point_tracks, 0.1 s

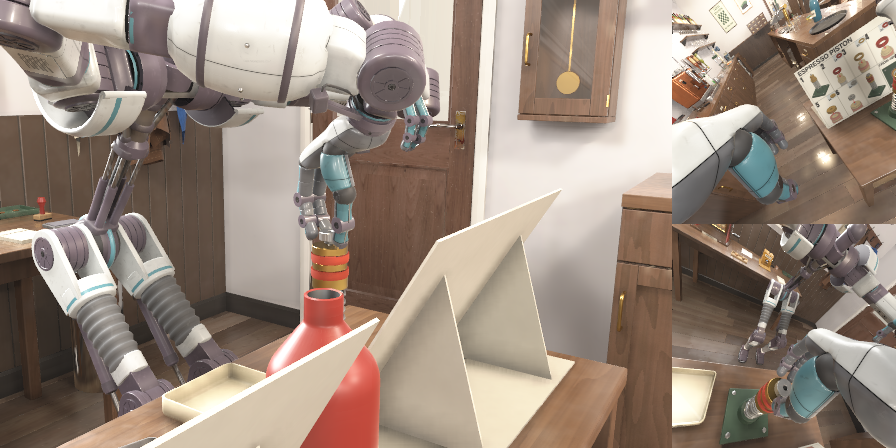R -10 8 919, 1 97 23, -50 -19 84, 36, tips 21 30 154, 34 86 154, 9 87 154. L 104 -162 1269, -1 98 21, -84 -12 53, 57, tips 21 -20 153, 30 -96 155, 6 -97 155. Base. Camera 408, 1 -98 -20
0: (327.3, 142.6, 0.892)
1: (338.2, 232.7, 0.896)
2: (318.5, 224.6, 0.943)
3: (0.021, 0.030, 0.154)
4: (0.034, 0.086, 0.154)
5: (0.009, 0.087, 0.154)
10: (390.7, 75.1, 1.244)
11: (371.7, 137.8, 1.289)
12: (406.9, 139.9, 1.249)
13: (0.021, -0.020, 0.153)
14: (0.030, -0.096, 0.155)
15: (0.006, -0.097, 0.155)
base: (0.000, 0.000, 0.000)

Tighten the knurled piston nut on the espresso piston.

0: (328.6, 143.1, 0.894)
1: (345.3, 231.6, 0.906)
2: (311.3, 226.5, 0.935)
10: (390.6, 75.4, 1.244)
11: (371.4, 138.0, 1.289)
12: (406.7, 140.1, 1.249)
13: (0.021, -0.019, 0.153)
14: (0.030, -0.097, 0.155)
15: (0.006, -0.097, 0.154)
